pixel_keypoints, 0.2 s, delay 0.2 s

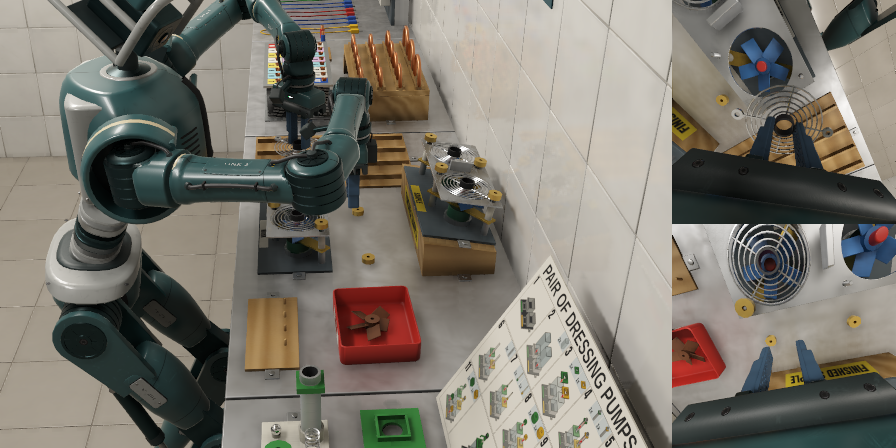R 32 -53 1696, 1 87 50, -6 -50 87, 34. L -78 -179 1878, -1 86 52, -75 -35 57, 27. Base. Camera 942, 0 -86 -51

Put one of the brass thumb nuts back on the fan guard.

R531431501532524501529503501 L458325467456402463463407471
